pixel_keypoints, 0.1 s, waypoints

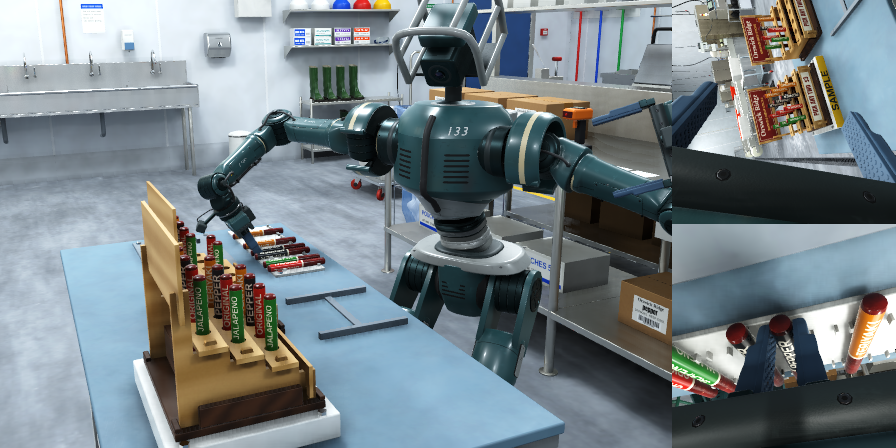R -210 68 1863, 47 78 41, -39 -24 89, 17. L 439 -107 1135, -88 26 39, 24 97 -10, 110. Base. Camera 567, -2 -97 -26

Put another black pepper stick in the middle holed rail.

R398450479418515478414510475 L850364501783457500760341501 B500500500
